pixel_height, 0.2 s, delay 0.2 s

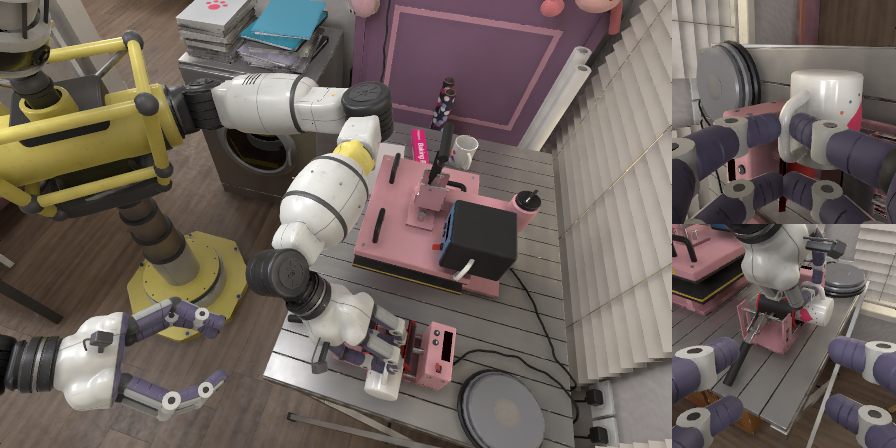R -229 710 190, 87 45 19, 21 0 -98, 78, tips 30 -52 234, 29 52 234, -29 52 234, -29 -52 234. L 128 799 218, 65 73 -20, -70 68 21, 4, tips 30 15 234, 29 -14 234, -29 -10 233, -29 9 233. Camera 949, 2 82 58, 100 -2 0

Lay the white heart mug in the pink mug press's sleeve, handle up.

R210352239500500500501t500499500i500500500m500501501r500500500 L392329150502500504496t500474487i500536481m500531483r500468482
